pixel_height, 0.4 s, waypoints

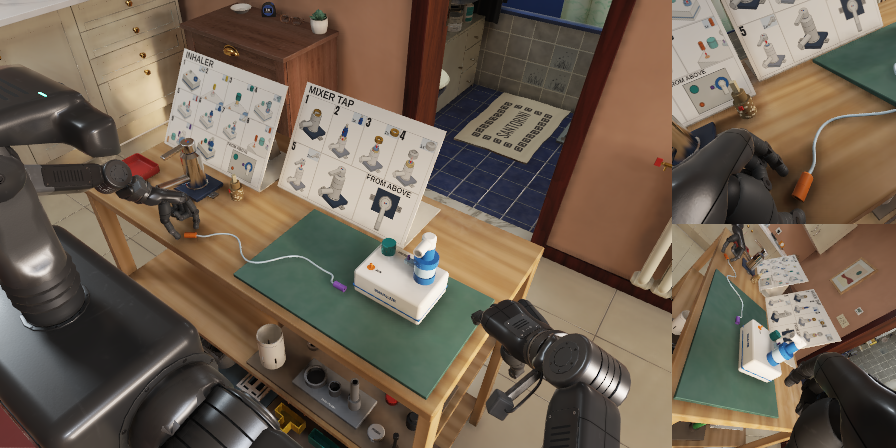R 248 679 475, 12 93 34, -46 -25 85, 56, tips 15 -1 125, 16 95 126, 7 43 74, -10 40 66, -21 39 60. L -390 867 962, 26 93 -26, -70 0 -71, 23, tips 15 -20 125, 16 -74 125, 7 -43 72, -10 -42 62, -22 -41 56. Base. Camera 883, 0 66 75, 100 1 0

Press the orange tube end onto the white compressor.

R494344203500500500501t500500500i500500500m500500500r500500500l500500500 L184223034t500501500i500500500m500500503r500500502l500500501 B500500500
